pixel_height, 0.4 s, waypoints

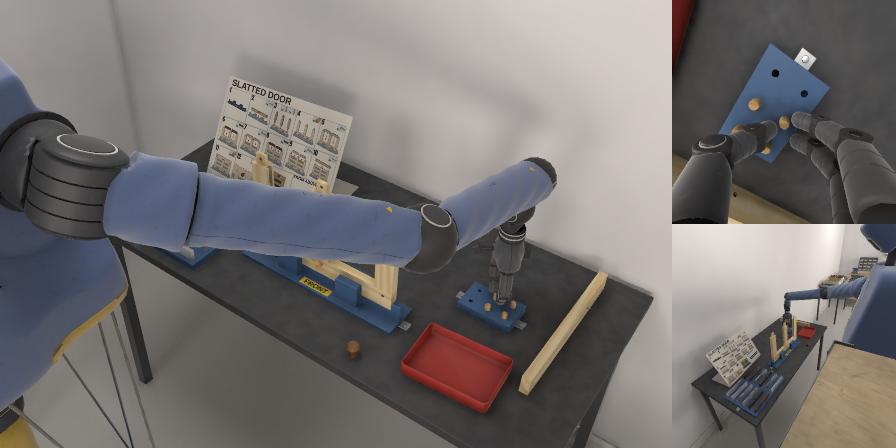R 404 1302 1307, 0 100 0, 11 0 99, 16, tips 0 -20 177, 15 19 178, -15 19 178. Base. Camera 1331, 0 64 77, 100 0 0

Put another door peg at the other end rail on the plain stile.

R499292027500501500485t500507500i500494500m500491500 B500500500
